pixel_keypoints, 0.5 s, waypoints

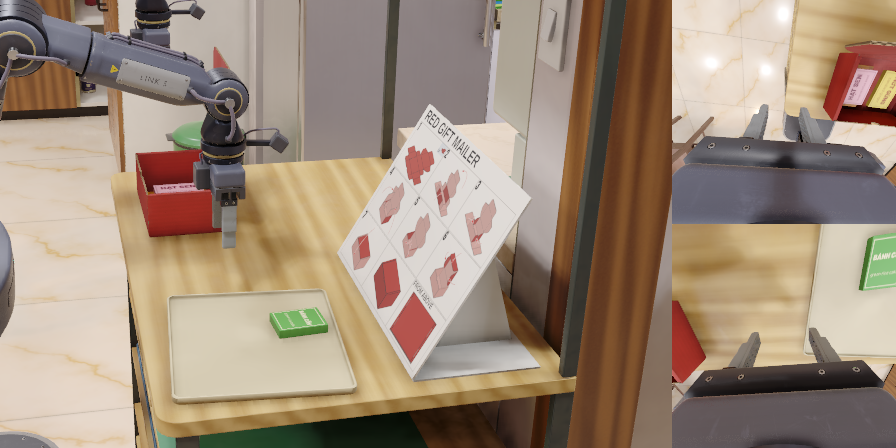R -177 10 1769, -3 91 40, 28 40 -87, 70. L -357 -274 2216, -3 92 40, 28 39 -88, 44. Base. Camera 816, 3 -92 -40

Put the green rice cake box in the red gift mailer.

R463479428454572431470612428 L318204500 B500500500
